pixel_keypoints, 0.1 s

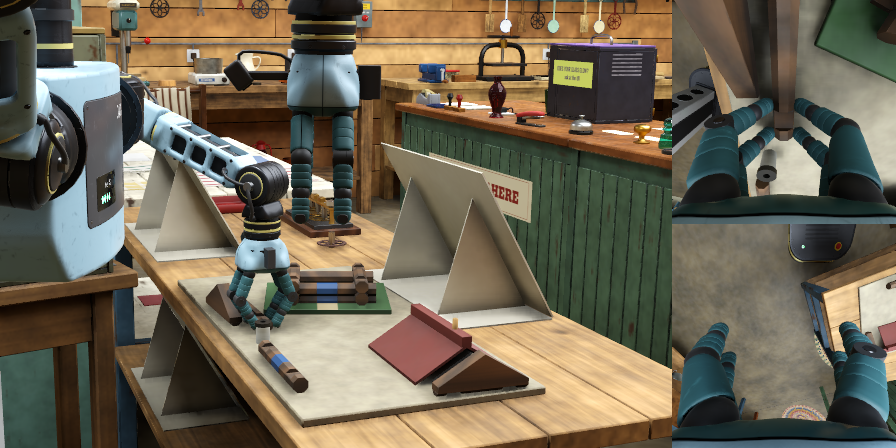R -13 -27 967, -1 98 20, 0 -20 98, 112, tips 19 -66 131, 19 66 131, -19 66 131, -19 -66 131. L -121 151 1672, -1 98 20, 93 -6 37, 19, tips 19 17 131, 19 -18 131, -19 -18 131, -19 18 131. Base. Camera 516, 1 -98 -20

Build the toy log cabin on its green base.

R487266500485476500486440500 L427531500432636498420638502t500481491i500528485m500529485r500472485 B500500500
